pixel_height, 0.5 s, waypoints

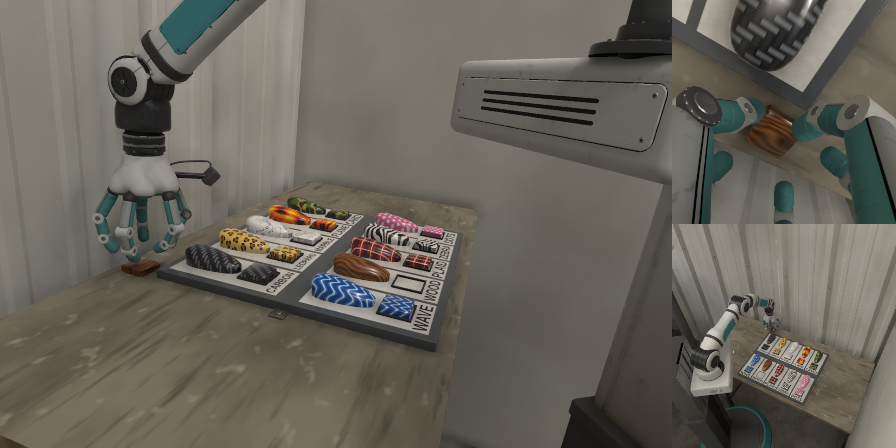R -279 280 674, 0 100 0, -67 0 -74, 68, tips 0 -37 147, 22 -7 140, 23 32 147, -30 41 147, -50 -16 146. Base. Camera 330, 3 31 95, 100 -9 0

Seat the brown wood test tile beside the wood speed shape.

R145248041500500500499t500500500i486504492m500501500r500501500l501500500 B500500500
